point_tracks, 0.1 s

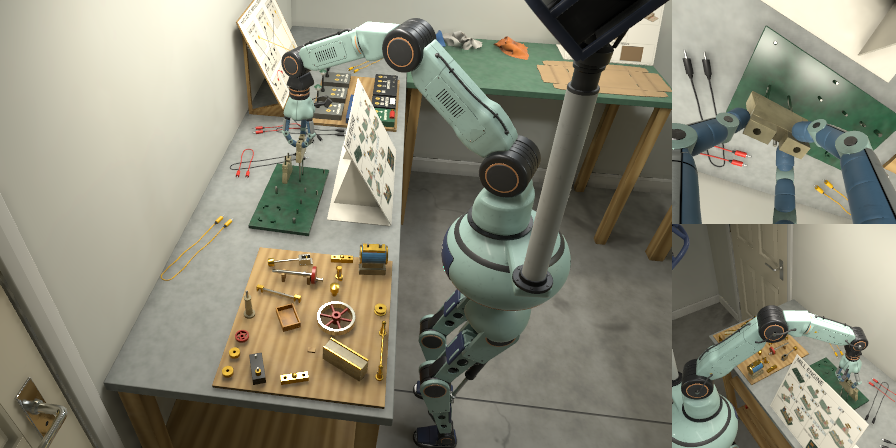R -110 -253 1586, -3 78 63, -15 62 -77, 34, tips 0 -43 146, 14 9 146, -13 9 146. Base. Camera 1853, 3 -76 -65
0: (298.6, 104.3, 1.511)
1: (300.9, 136.1, 1.607)
2: (297.2, 144.8, 1.565)
3: (0.000, -0.043, 0.146)
4: (0.014, 0.009, 0.146)
5: (-0.013, 0.009, 0.146)
base: (0.000, 0.000, 0.000)

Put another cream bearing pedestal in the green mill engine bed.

0: (298.6, 105.9, 1.514)
1: (300.4, 138.7, 1.604)
2: (297.8, 145.0, 1.574)
3: (0.000, -0.039, 0.145)
4: (0.000, 0.006, 0.139)
5: (0.002, 0.005, 0.139)
